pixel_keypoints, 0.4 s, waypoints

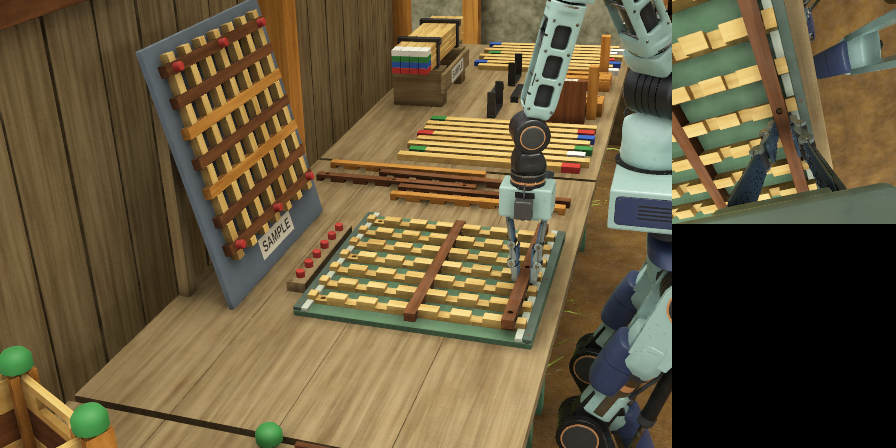R 363 88 1715, 6 90 42, 94 10 -34, 21. Base. Camera 873, -6 -91 -42

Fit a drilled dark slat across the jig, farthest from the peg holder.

R687490502678573501694576503 B500500500
